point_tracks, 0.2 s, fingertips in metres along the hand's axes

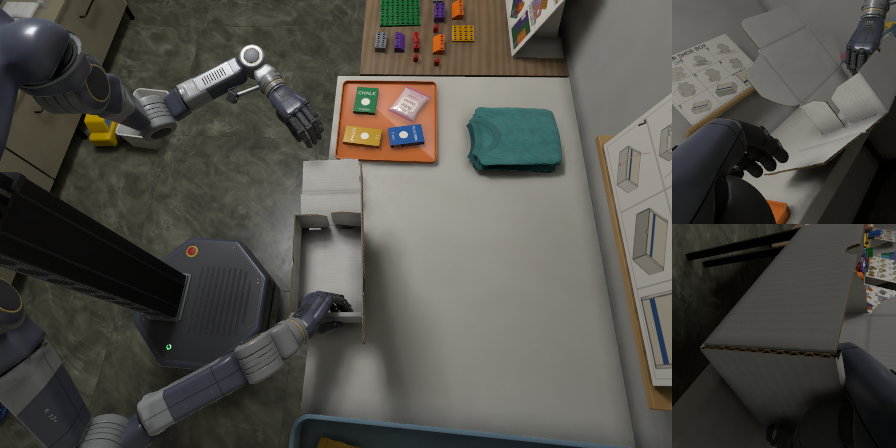R 5 210 867, 68 37 63, 8 -90 43, 4, tips 14 36 124, 21 55 123, 3 55 125, -12 55 121, -27 55 109. L -84 -220 1016, 44 74 51, -43 -32 84, 70, tips 15 -5 124, 21 -89 125, 4 -89 125, -12 -90 122, -27 -92 108. Base. Camera 901, -8 -39 -92
0: (297.2, 304.5, 0.791)
1: (336.7, 322.5, 0.862)
2: (337.6, 311.8, 0.872)
3 thumb: (0.014, 0.036, 0.124)
4 index: (0.021, 0.055, 0.123)
5 middle: (0.003, 0.055, 0.125)
6 ring: (-0.012, 0.055, 0.121)
7 little: (-0.027, 0.055, 0.109)
10: (279.3, 97.1, 0.955)
11: (296.9, 136.4, 1.054)
12: (309.3, 141.2, 0.978)
13 thumb: (0.015, -0.005, 0.124)
14 index: (0.021, -0.089, 0.125)
15 middle: (0.004, -0.089, 0.125)
16 ring: (-0.012, -0.090, 0.122)
17 little: (-0.027, -0.092, 0.108)
base: (0.000, 0.000, 0.000)

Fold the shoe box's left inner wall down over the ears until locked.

0: (297.0, 305.3, 0.800)
1: (337.2, 321.9, 0.870)
2: (337.9, 313.0, 0.879)
3 thumb: (0.019, 0.068, 0.109)
4 index: (0.020, 0.047, 0.119)
5 middle: (0.004, 0.045, 0.120)
6 ring: (-0.012, 0.051, 0.120)
10: (279.4, 97.3, 0.958)
11: (296.9, 136.4, 1.057)
12: (309.5, 141.1, 0.981)
13 thumb: (0.015, -0.004, 0.124)
16 ring: (-0.012, -0.089, 0.122)
17 little: (-0.027, -0.091, 0.108)
